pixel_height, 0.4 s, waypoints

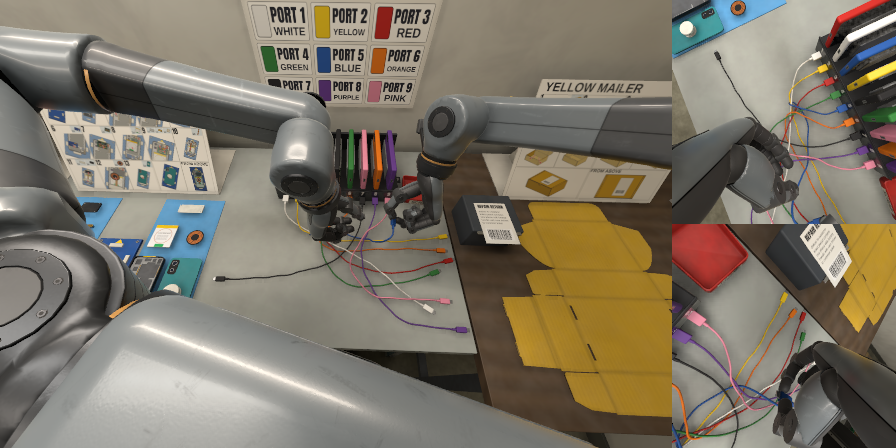R 120 446 288, -71 68 -18, 70 64 -32, 0, tips 17 34 107, 25 57 109, 6 45 64, -14 42 57. L 32 418 275, 74 64 21, 64 -77 8, 16, tips 17 -30 124, 25 -63 124, 6 -63 124, -13 -40 67. Base. Head 18 58. Camera 576, 0 84 54, 100 0 0

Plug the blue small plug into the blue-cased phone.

R375220130508480507500t502509497i499490494m500500500r500500500 L354219156503503503501t499500499i500500500m500500500r500499499 B500500500 E500500
